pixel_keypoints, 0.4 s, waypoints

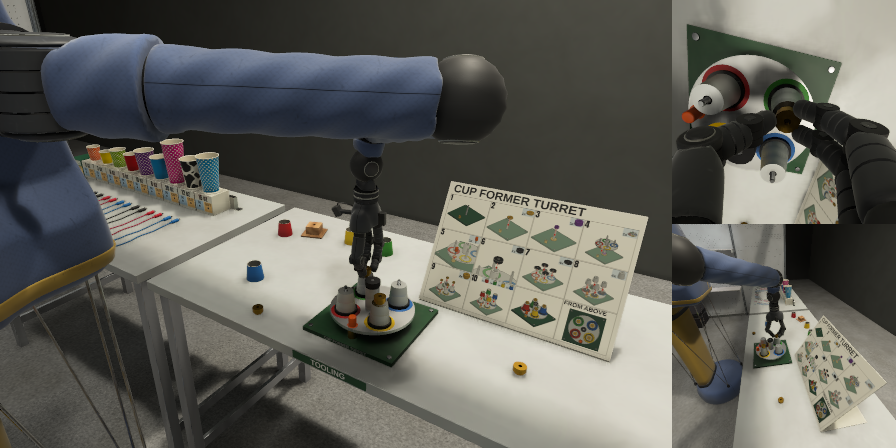R 74 106 1209, 2 92 40, 43 -37 82, 17, tips 0 -20 176, 15 19 177, -15 20 178. Base. Camera 710, -2 -91 -40

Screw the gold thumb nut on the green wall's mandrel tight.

R529496500524567496532556503t500494500i500506500m500506500 B500500500
